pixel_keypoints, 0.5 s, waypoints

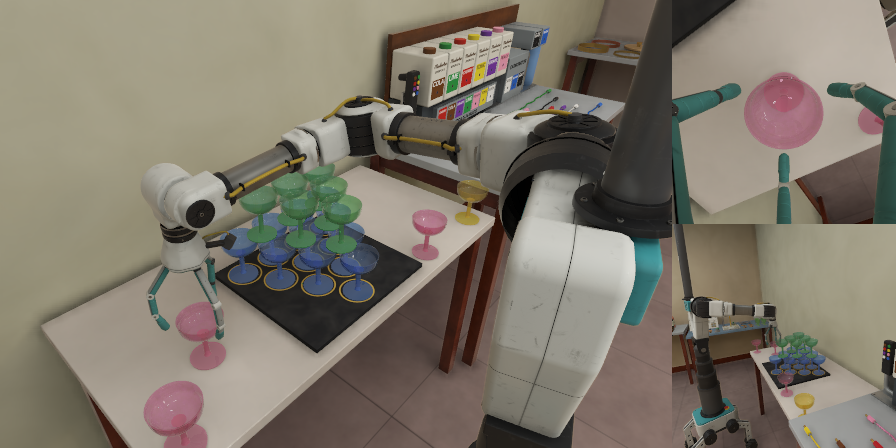R -273 188 914, 0 84 55, -21 53 -82, 114, tips 0 -63 199, 55 32 200, -55 32 200. Base. Camera 771, 0 -84 -55

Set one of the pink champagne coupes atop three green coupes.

R354570502376612493350671511t500513500i490494500m510494500 B499500500
